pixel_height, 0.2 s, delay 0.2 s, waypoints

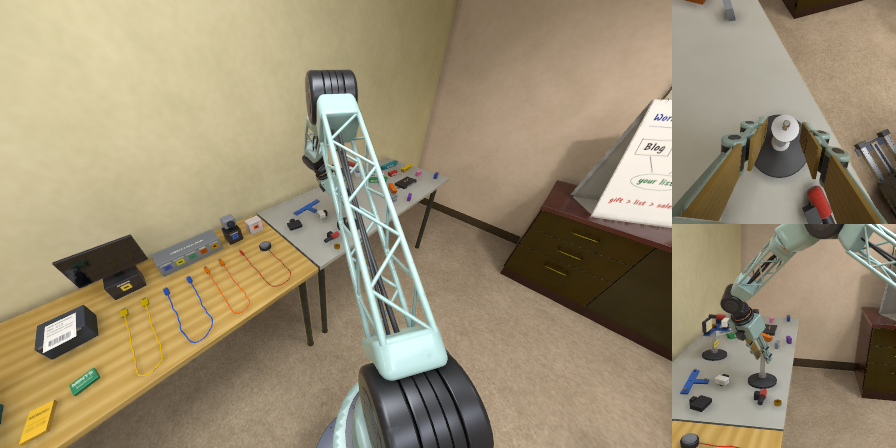R 70 678 1041, 50 86 11, 21 0 -98, 52. Camera 812, 0 61 79, 100 0 0

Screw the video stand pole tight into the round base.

R348203153492500536500
